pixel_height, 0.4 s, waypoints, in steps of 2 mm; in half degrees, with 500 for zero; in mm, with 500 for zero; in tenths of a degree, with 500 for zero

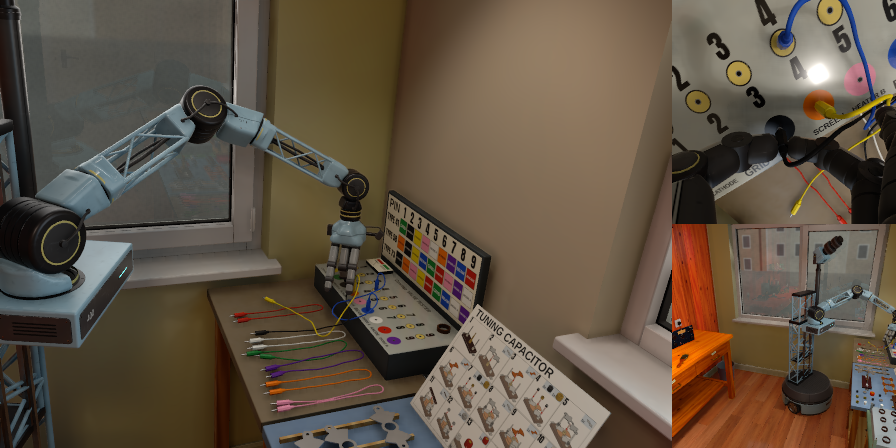R 91 761 1588, 2 100 -10, -24 -9 -97, 6, tips 0 -17 157, 30 99 174, 0 12 160, -30 103 173. Base. Camera 1631, 3 35 94, 100 -8 0

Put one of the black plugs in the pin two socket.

R347261457501499498494t500512494i500496502m500481489r500498500 B500500500
